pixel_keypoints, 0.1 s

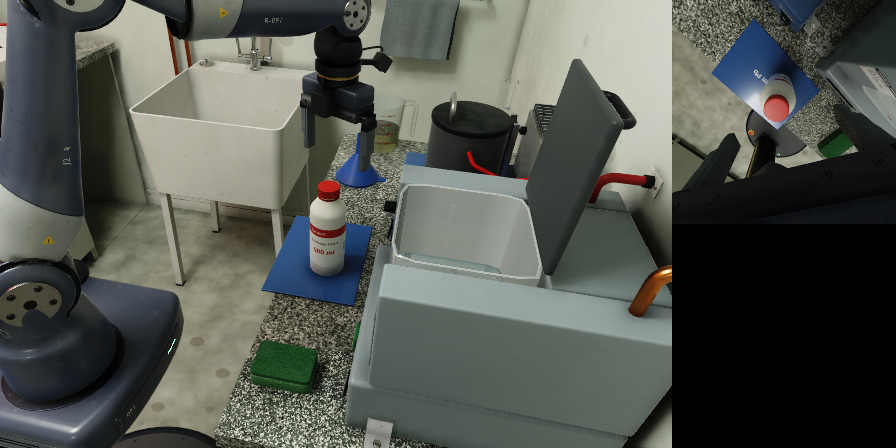R 0 -123 789, -2 80 60, 77 40 -50, 110. Camera 646, 3 -80 -60

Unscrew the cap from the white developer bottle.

R500292504475379498524410512
